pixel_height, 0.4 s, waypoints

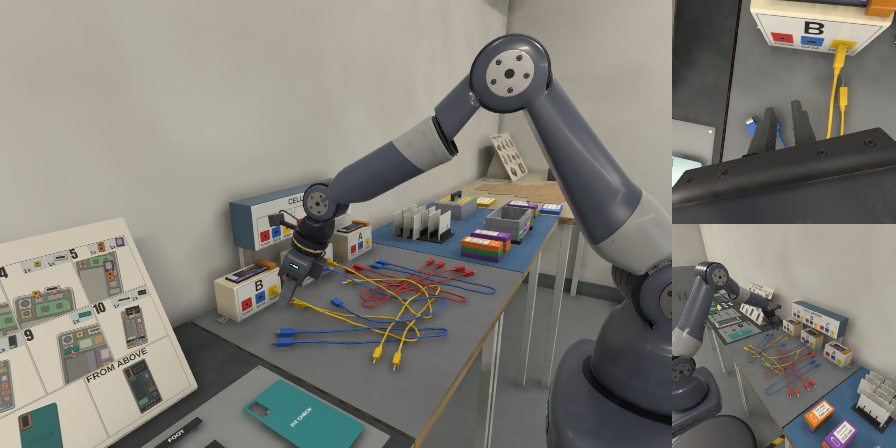R -114 347 672, -41 91 10, 21 -1 98, 21. Base. Camera 410, -1 28 96, 100 4 0

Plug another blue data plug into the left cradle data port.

R287311047499489500500
